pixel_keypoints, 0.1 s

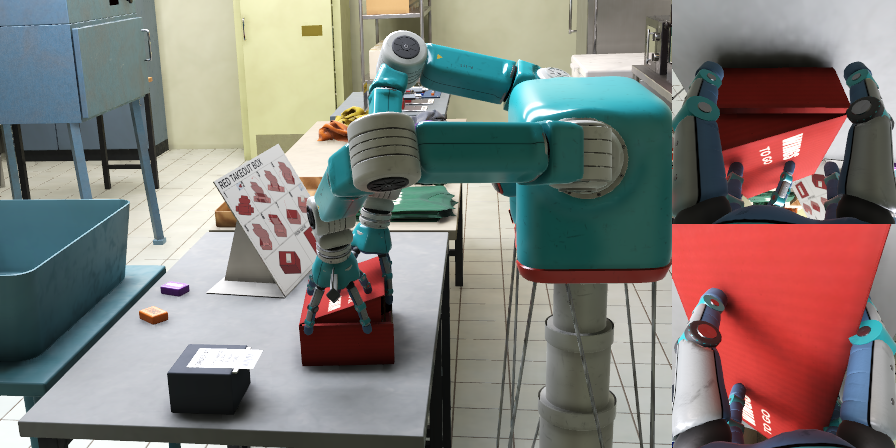R 53 120 1780, -16 95 28, 67 32 -67, 126, tips 0 -70 124, 71 0 124, 0 72 124, -70 0 124. L 5 152 1632, 6 80 59, -73 44 -53, 126, tips 0 72 124, 73 0 123, 0 -74 123, -73 0 123. Base. Camera 714, -4 -96 -28

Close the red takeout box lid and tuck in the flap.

R541494499511564497557598501t500514503i496500502m500496501r516500505 L497548501472656500530597501t500500499i500500500m500501500r500500500
